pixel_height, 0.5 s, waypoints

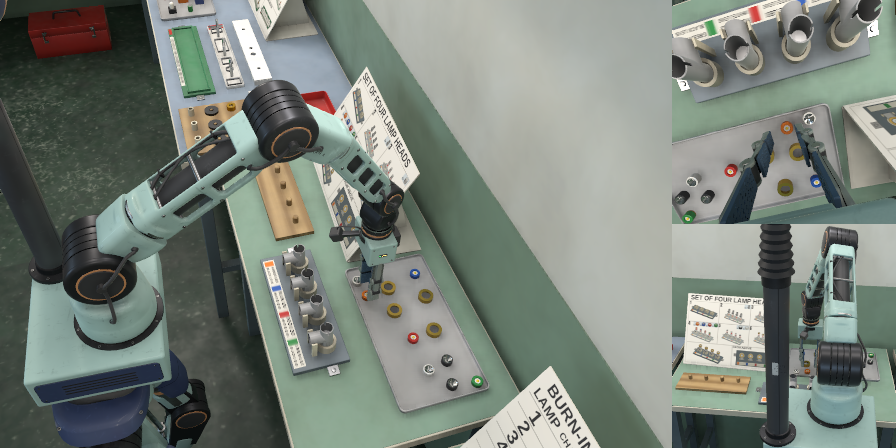R 115 1120 865, -1 100 0, -30 0 96, 40. Base. Camera 1182, 3 73 68, 100 -4 0

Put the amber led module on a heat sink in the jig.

R367291032
